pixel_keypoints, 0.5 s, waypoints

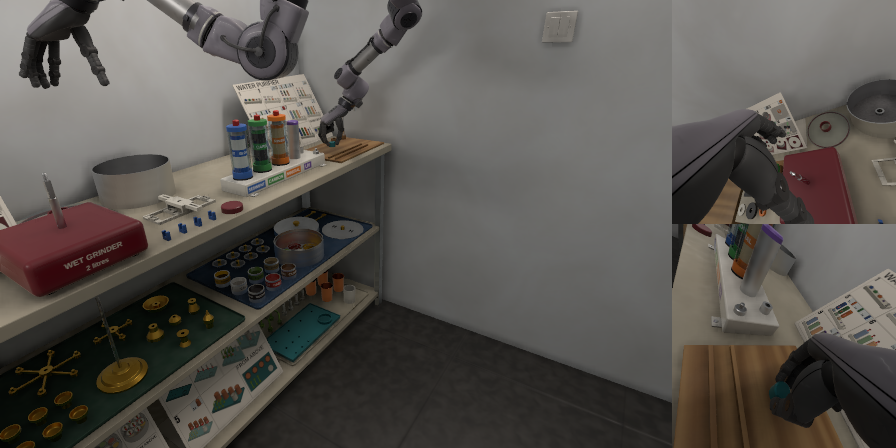R -15 -318 1593, 4 90 43, -98 11 -15, 19, tips 15 29 124, 22 63 125, 5 63 125, -11 40 59, -27 38 54. L -496 -275 783, 3 90 43, 99 4 -17, 96, tips 15 12 123, 26 -105 124, 5 -106 125, -16 -106 122, -40 -102 103. Base. Camera 1252, -3 -91 -42

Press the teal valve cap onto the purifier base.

R483320434488371436481372437t501512497i500496498m500494498r500501498l500501497 L221179500 B500500500
